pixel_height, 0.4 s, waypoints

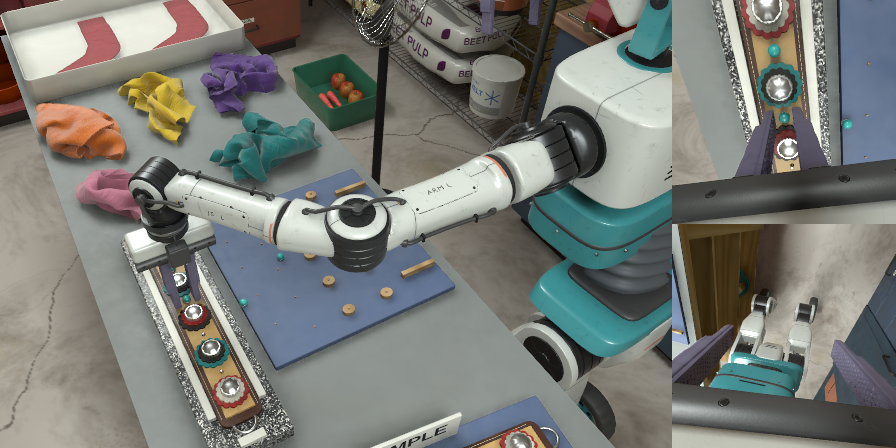R 369 642 1237, 6 95 -31, 84 12 54, 128. L -257 868 693, 0 100 0, 87 0 49, 23. Base. Camera 923, 0 71 71, 100 0 0

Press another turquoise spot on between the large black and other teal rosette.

R511022280 L184289069500500500500 B500500500
